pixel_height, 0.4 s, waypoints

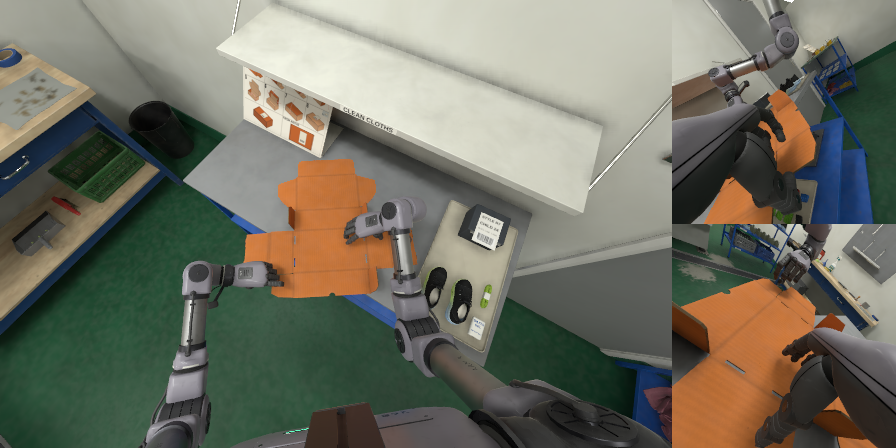R 100 757 239, 0 100 0, -100 0 -6, 96, tips 15 -12 123, 26 106 124, 5 106 125, -16 106 121, -39 99 105. L -207 769 89, 40 92 2, -92 40 -5, 27, tips 16 -17 108, 24 -75 109, 5 -44 74, -11 -40 66, -27 -38 60. Base. Head -8 69. Camera 788, 0 93 36, 100 0 0

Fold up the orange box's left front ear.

R362240005t500500500i500500500m500499500r500500500l499503499 L279283000501500492499t500500500i500500500m500500499r500500500l500500500 B500500500 E503499
